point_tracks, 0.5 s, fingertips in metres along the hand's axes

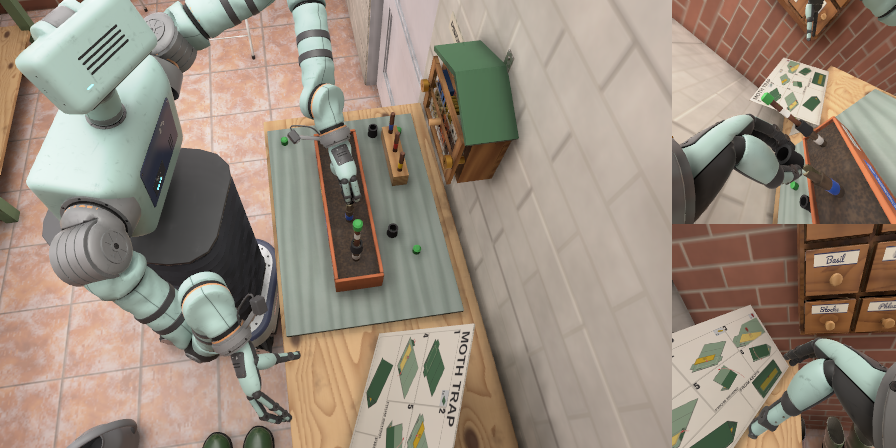R -77 270 775, 76 37 54, -14 90 -42, 81, tips 13 -10 103, 18 89 104, 3 90 105. L 27 -63 1002, 16 66 74, -39 -64 66, 18, tips 12 -24 104, 21 -53 105, 5 -54 105. Base. Camera 1857, -2 -44 -90
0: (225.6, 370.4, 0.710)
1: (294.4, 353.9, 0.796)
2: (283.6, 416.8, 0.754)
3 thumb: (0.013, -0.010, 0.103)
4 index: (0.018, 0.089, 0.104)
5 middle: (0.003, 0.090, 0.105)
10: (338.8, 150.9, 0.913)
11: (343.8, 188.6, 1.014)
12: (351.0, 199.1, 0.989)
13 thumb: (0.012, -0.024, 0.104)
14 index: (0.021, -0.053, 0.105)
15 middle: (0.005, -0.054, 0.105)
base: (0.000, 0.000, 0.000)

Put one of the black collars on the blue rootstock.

0: (225.9, 370.0, 0.710)
1: (294.6, 353.6, 0.796)
2: (283.8, 416.4, 0.754)
10: (342.8, 153.0, 0.912)
11: (344.5, 191.5, 1.010)
12: (348.9, 198.2, 0.996)
13 thumb: (0.014, -0.033, 0.102)
14 index: (0.020, -0.049, 0.105)
15 middle: (0.005, -0.050, 0.103)
